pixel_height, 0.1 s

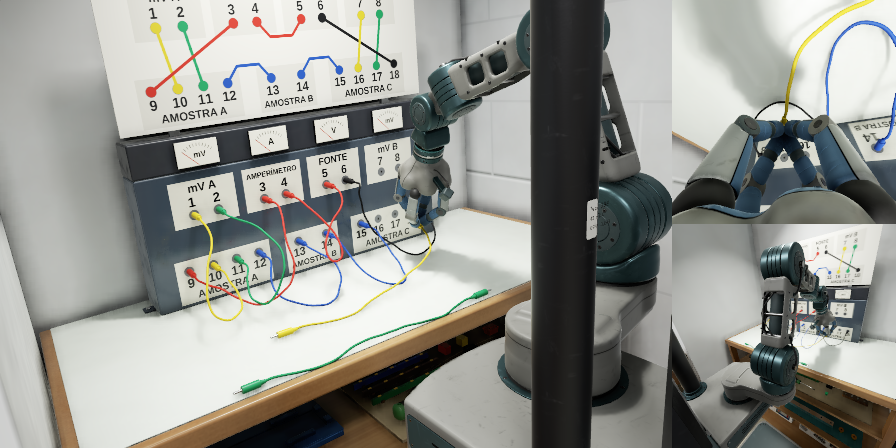R 144 340 1149, -11 90 42, -85 -30 42, 2, tips 0 -12 157, 13 0 157, 0 8 155, -9 0 155. Base. Camera 441, -3 28 96, 99 10 0

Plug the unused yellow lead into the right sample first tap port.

R408214102500482501498t500522486i467500477m500474481r527500480 B500500500
